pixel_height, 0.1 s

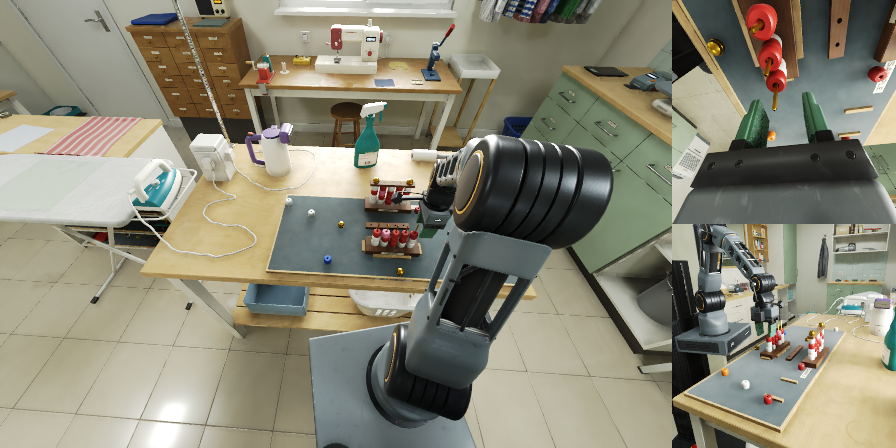R 260 548 439, 0 100 1, 6 -1 100, 44. Base. Camera 672, 0 77 63, 100 0 0

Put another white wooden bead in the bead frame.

R442223127500500500500 B500500500
